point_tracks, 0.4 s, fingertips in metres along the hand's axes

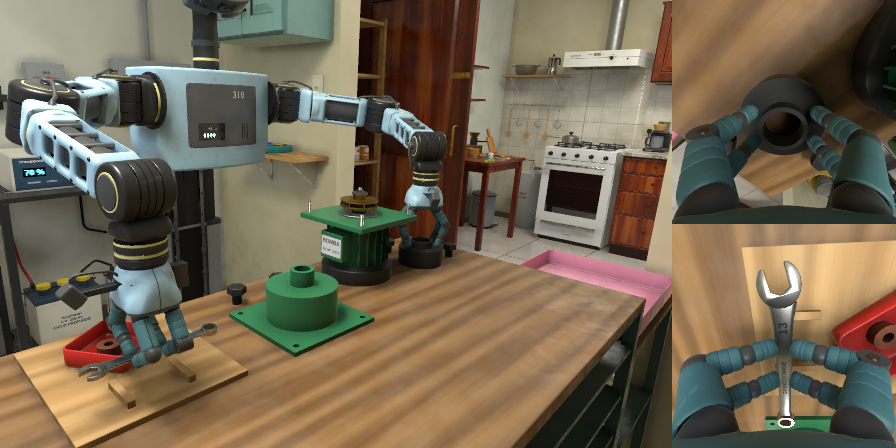R -230 174 589, -2 97 25, -70 -20 69, 7, tips 19 -12 108, 19 12 108, -19 12 107, -19 -11 108. L 202 37 1128, -3 97 25, -99 0 -10, 54, tips 18 35 131, 19 -35 131, -19 -35 131, -19 35 131. Base. Camera 1253, 3 -97 -25
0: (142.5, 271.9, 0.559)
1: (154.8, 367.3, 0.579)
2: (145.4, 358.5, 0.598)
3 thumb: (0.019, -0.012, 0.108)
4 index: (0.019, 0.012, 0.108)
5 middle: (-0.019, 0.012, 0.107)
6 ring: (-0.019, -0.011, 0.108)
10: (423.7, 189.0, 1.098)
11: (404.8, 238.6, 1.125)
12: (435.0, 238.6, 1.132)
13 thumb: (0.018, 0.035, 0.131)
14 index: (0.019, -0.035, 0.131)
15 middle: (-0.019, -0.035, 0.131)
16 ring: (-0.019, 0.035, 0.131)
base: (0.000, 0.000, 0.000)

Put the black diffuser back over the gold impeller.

0: (145.1, 271.4, 0.561)
1: (156.0, 365.4, 0.584)
2: (149.1, 359.0, 0.597)
3 thumb: (0.019, -0.001, 0.100)
4 index: (0.019, -0.004, 0.093)
5 middle: (-0.019, -0.004, 0.094)
6 ring: (-0.019, 0.004, 0.095)
10: (424.2, 189.2, 1.099)
11: (405.1, 238.8, 1.126)
12: (435.5, 238.7, 1.133)
15 middle: (-0.019, -0.034, 0.131)
16 ring: (-0.019, 0.034, 0.131)
